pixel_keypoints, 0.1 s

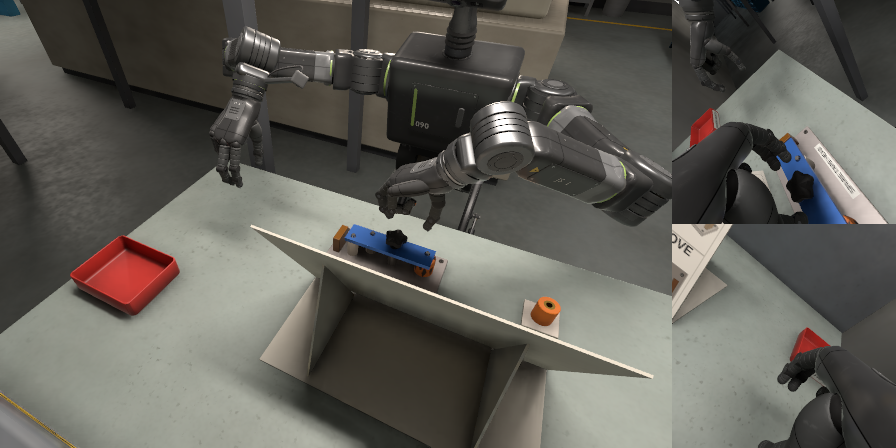R -180 -109 755, -1 73 68, -44 61 -66, 62, tips 15 8 124, 24 85 126, 6 85 125, -10 40 66, -21 39 60. L 130 -13 661, 0 73 68, 84 37 -40, 53, tips 15 -13 124, 24 -81 125, 6 -81 125, -10 -40 66, -21 -39 60. Base. Camera 1426, 1 -73 -68

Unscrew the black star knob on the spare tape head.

R400336500423402503397435497t500500500i500500500m500500500r500500500l500500500 L573409517581509508546479521t500500500i500500500m500500500r500500500l500500500 B500500500
